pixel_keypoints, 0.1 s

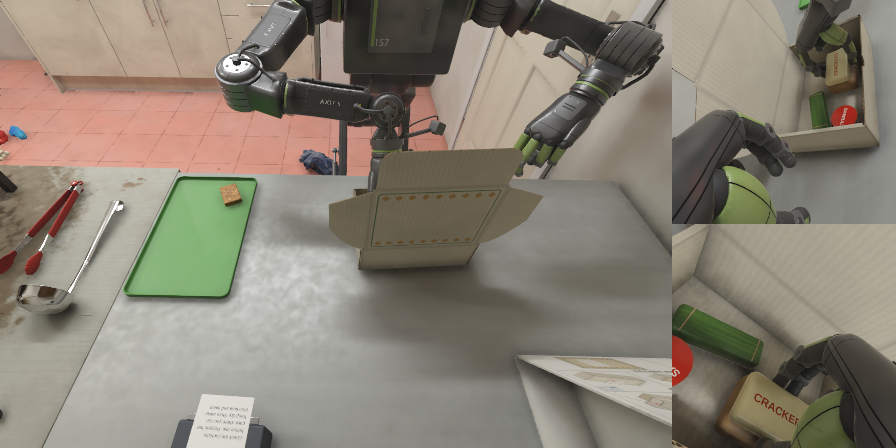R 117 -16 713, -1 60 80, 6 80 -59, 44, tips 16 16 124, 24 74 125, 7 75 125, -10 43 56, -22 42 51. L 372 -119 636, -2 66 75, 83 -41 38, 36, tips 15 -21 125, 24 -72 125, 6 -72 125, -10 -40 66, -21 -39 59. Base. Camera 588, 1 -63 -77

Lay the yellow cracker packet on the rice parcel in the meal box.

R560430501550475495554501507t501502500i500499500m500498500r500500500l500500500 L718324500694402498679415502t500500500i500500500m500500500r500500500l500500500 B500500500
